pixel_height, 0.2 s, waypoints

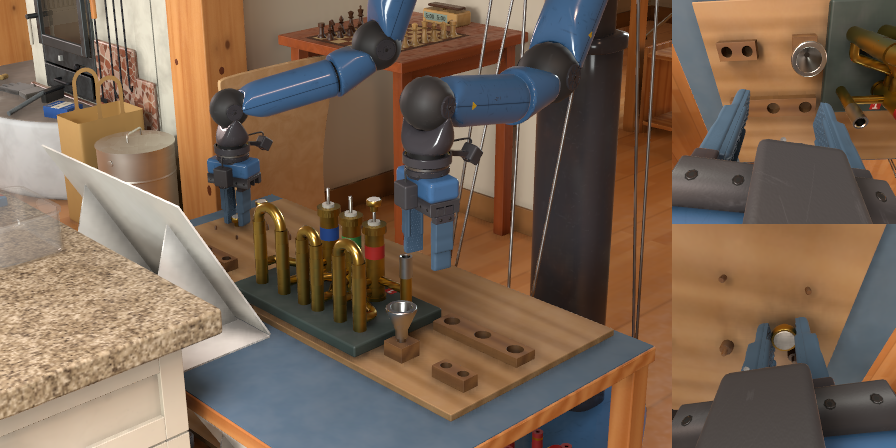R -220 799 2054, 0 100 0, -86 0 50, 23. L 113 642 1490, 0 100 0, -46 0 89, 64. Base. Camera 829, -1 37 93, 100 3 0

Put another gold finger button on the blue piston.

R236216030500500500477 L432264175500475500500 B500500500
